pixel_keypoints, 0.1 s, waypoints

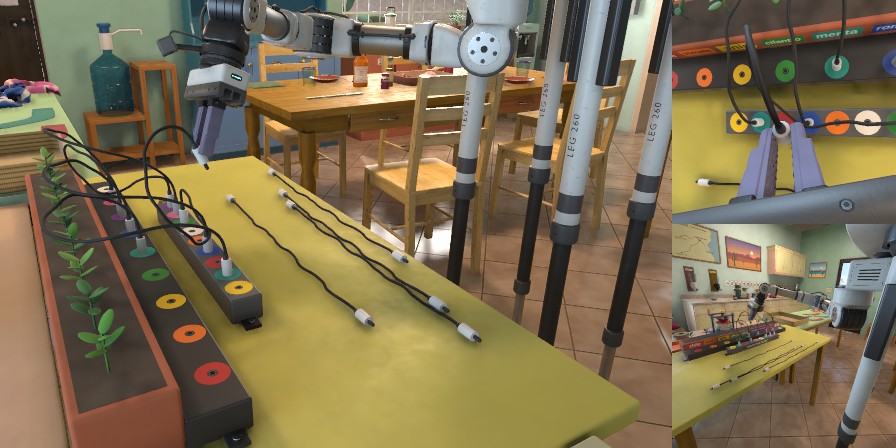R -204 -117 857, -20 98 -3, -65 -12 75, 14. Base. Camera 434, 1 -92 -38

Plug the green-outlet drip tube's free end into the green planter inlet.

R364390498335497482326493465 B500500500
